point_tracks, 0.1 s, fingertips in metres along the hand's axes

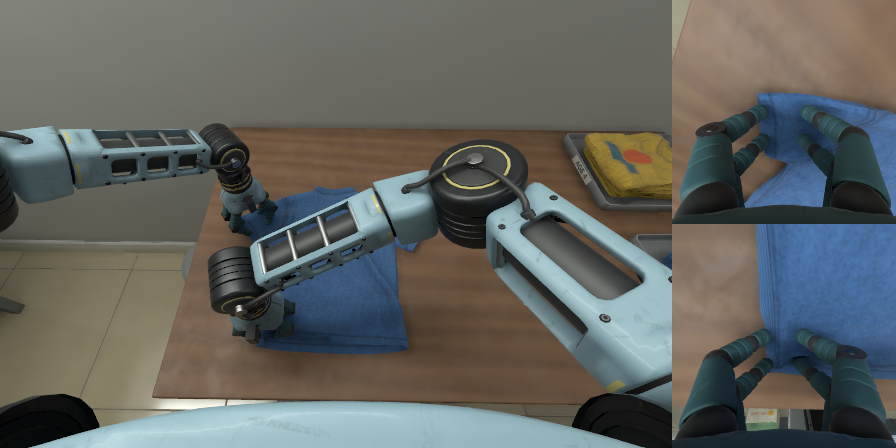R -128 190 574, 0 54 84, 100 -2 1, 25, tips 19 -21 131, 19 20 131, -19 20 131, -19 -21 131. L -190 -8 699, 1 53 85, 81 -49 31, 33, tips 19 25 131, 19 -24 131, -19 -25 131, -19 24 131. Base. Head 0 57. Camera 604, 0 -54 -84
0: (253.5, 303.5, 0.472)
1: (256.0, 323.5, 0.573)
2: (279.6, 322.9, 0.574)
3 thumb: (0.019, -0.021, 0.131)
4 index: (0.019, 0.020, 0.131)
5 middle: (-0.019, 0.020, 0.131)
6 ring: (-0.019, -0.021, 0.131)
10: (238.6, 186.4, 0.597)
11: (263.1, 213.8, 0.707)
12: (242.5, 225.1, 0.691)
13 thumb: (0.019, 0.025, 0.131)
14 index: (0.019, -0.024, 0.131)
15 middle: (-0.019, -0.025, 0.131)
16 ring: (-0.019, 0.024, 0.131)
base: (0.000, 0.000, 0.000)
head: (-0.001, 1.001)

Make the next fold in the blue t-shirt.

0: (254.1, 304.3, 0.475)
1: (256.5, 324.0, 0.576)
2: (279.9, 323.5, 0.577)
4 index: (0.019, 0.020, 0.132)
5 middle: (-0.019, 0.020, 0.132)
6 ring: (-0.019, -0.020, 0.131)
10: (239.2, 187.6, 0.601)
11: (263.5, 214.7, 0.710)
12: (242.9, 226.0, 0.694)
13 thumb: (0.019, 0.024, 0.131)
14 index: (0.019, -0.025, 0.131)
15 middle: (-0.019, -0.024, 0.131)
head: (-0.002, 1.002)
